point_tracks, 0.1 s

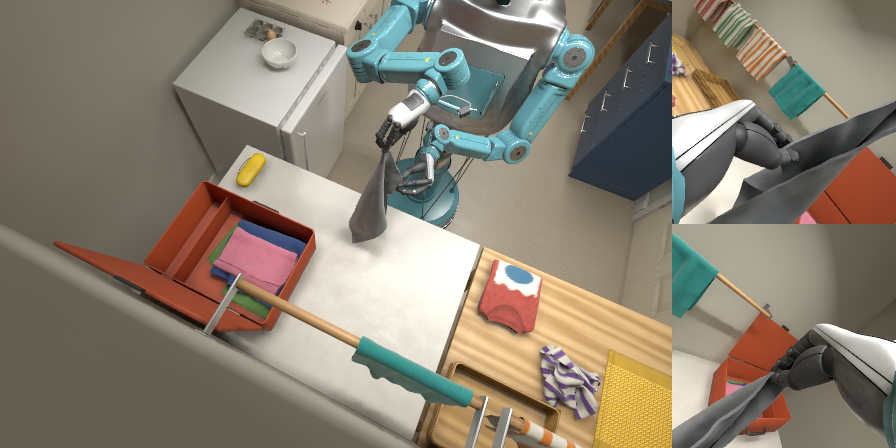R 120 -188 904, -39 61 68, -71 27 -65, 0, tips 15 39 125, 22 49 125, 4 48 125. L 187 -112 1084, -90 39 -19, -44 -83 36, 0, tips 16 -36 125, 22 -49 125, 5 -51 125. Base. Camera 1278, 2 -41 -91
0: (411.2, 103.6, 0.822)
1: (387.3, 144.4, 0.911)
2: (382.1, 145.5, 0.898)
3: (0.015, 0.039, 0.125)
4: (0.022, 0.049, 0.125)
5: (0.004, 0.048, 0.125)
10: (434.8, 169.2, 1.106)
11: (397.8, 181.6, 1.087)
12: (401.3, 187.1, 1.080)
13: (0.016, -0.036, 0.125)
14: (0.022, -0.049, 0.125)
15: (0.005, -0.051, 0.125)
base: (0.000, 0.000, 0.000)

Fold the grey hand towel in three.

0: (411.2, 103.4, 0.822)
1: (387.3, 144.3, 0.911)
2: (382.1, 145.4, 0.898)
3: (0.019, 0.072, 0.109)
4: (0.018, 0.028, 0.115)
5: (0.005, 0.040, 0.120)
13: (0.019, -0.070, 0.110)
14: (0.018, -0.029, 0.115)
15: (0.005, -0.042, 0.120)
